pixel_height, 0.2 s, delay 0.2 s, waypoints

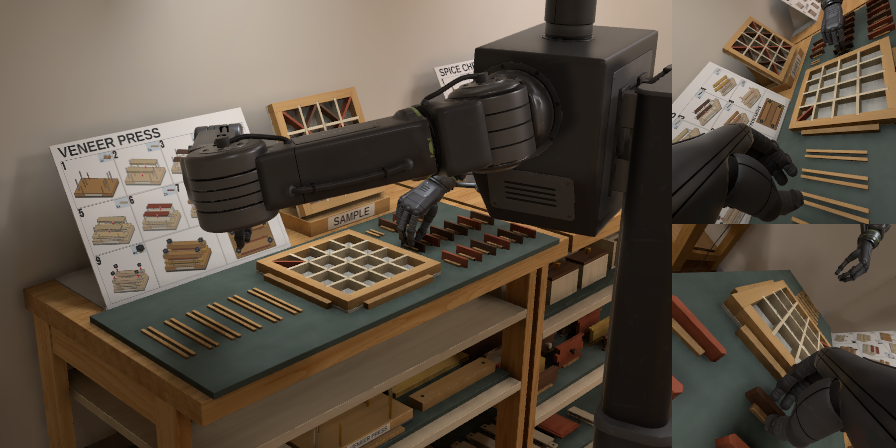R 153 672 1715, -20 98 5, -72 -11 -69, 12, tips 13 26 104, 20 51 106, 5 51 105, -8 33 56, -18 33 51. L -150 541 1382, 0 100 0, -2 0 -100, 13, tips 13 -27 105, 20 -52 106, 5 -52 105, -8 -34 56, -18 -33 50. Base. Camera 705, 0 35 94, 100 0 0

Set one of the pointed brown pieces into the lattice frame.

R413239030500500500492t500506500i499496499m499496499r500500500l501499500 L241237164500500500501t500500500i500500500m500500500r500501500l500500500 B501501500
